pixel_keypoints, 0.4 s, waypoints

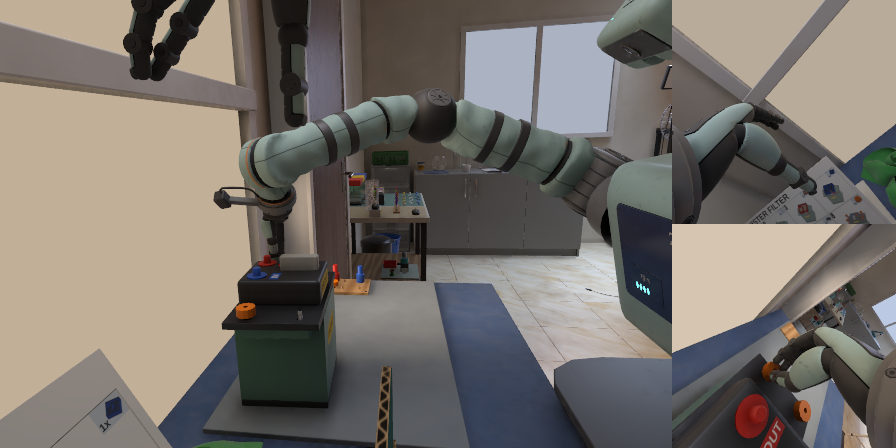R -108 61 734, 4 98 21, -5 -21 98, 8, tips 13 31 104, 20 52 106, 5 50 105. L -72 -87 261, -30 92 26, 94 33 -7, 81, tips 13 10 103, 18 -89 104, 3 -90 105. Base. Camera 413, -4 -98 -22

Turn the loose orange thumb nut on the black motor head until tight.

R435446499444548498435543500t499496501i500501501m500503501 L435079508460331506317260506
